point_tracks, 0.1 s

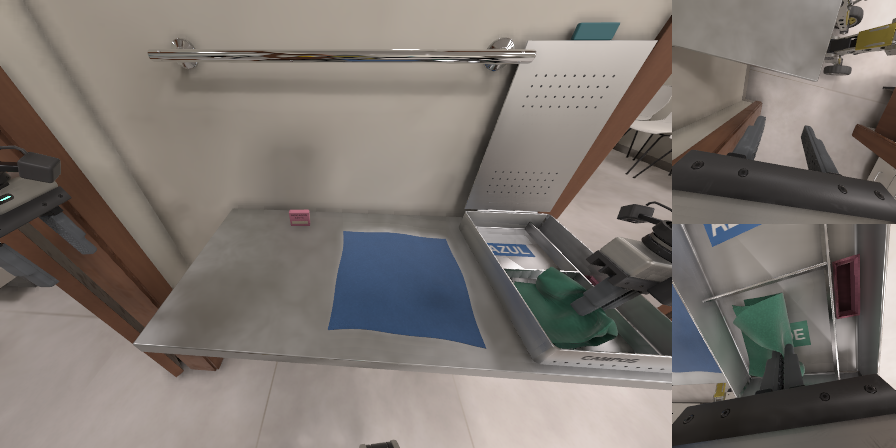R 397 131 354, -19 75 63, 98 20 6, 4. L -396 55 328, 12 77 62, -6 63 -77, 51. Base. Head -6 39. Camera 371, 0 -78 -63
0: (672.5, 255.8, 0.279)
1: (579.4, 304.8, 0.353)
2: (593.0, 307.5, 0.355)
10: (-28.2, 189.9, 0.253)
11: (38.1, 280.9, 0.301)
12: (86.3, 243.8, 0.355)
base: (0.000, 0.000, 0.000)
head: (-0.100, 0.681)

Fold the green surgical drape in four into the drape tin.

0: (669.5, 261.8, 0.285)
1: (574.1, 307.9, 0.359)
2: (595.9, 312.2, 0.361)
10: (-28.5, 190.0, 0.253)
11: (37.7, 281.1, 0.300)
12: (86.0, 244.0, 0.355)
head: (-0.101, 0.681)
